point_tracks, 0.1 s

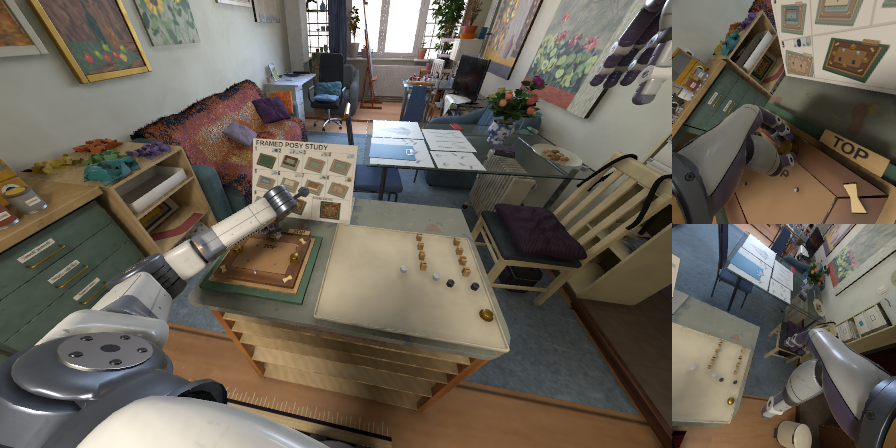R 373 -182 291, 0 75 66, 42 -60 68, 96, tips 15 -12 123, 21 106 124, 4 106 125, -13 107 122, -28 104 102. L -216 37 778, 0 75 67, 77 42 -48, 18, tips 15 -29 125, 24 -61 126, 6 -64 126, -10 -40 66, -22 -39 59. Base. Head 25 41. Camera 598, 0 -75 -66
0: (728.4, -64.4, 0.212)
1: (645.0, 91.8, 0.252)
2: (603.9, 76.2, 0.331)
3: (0.015, -0.012, 0.123)
4: (0.021, 0.106, 0.124)
5: (0.004, 0.106, 0.125)
6: (-0.013, 0.107, 0.122)
7: (-0.028, 0.104, 0.102)
10: (265.5, 206.0, 0.698)
11: (276.2, 236.0, 0.769)
12: (269.3, 231.1, 0.787)
13: (0.015, -0.029, 0.125)
14: (0.024, -0.061, 0.126)
15: (0.006, -0.064, 0.126)
16: (-0.010, -0.040, 0.066)
17: (-0.022, -0.039, 0.059)
base: (0.000, 0.000, 0.000)
head: (0.433, 0.720)

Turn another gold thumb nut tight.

0: (729.7, -65.1, 0.212)
1: (645.6, 91.7, 0.251)
2: (604.3, 76.0, 0.330)
10: (265.7, 206.3, 0.698)
11: (274.8, 235.4, 0.772)
12: (270.8, 232.6, 0.783)
13: (0.016, -0.041, 0.122)
14: (0.022, -0.056, 0.124)
15: (0.006, -0.057, 0.123)
16: (-0.010, -0.040, 0.063)
17: (-0.021, -0.040, 0.056)
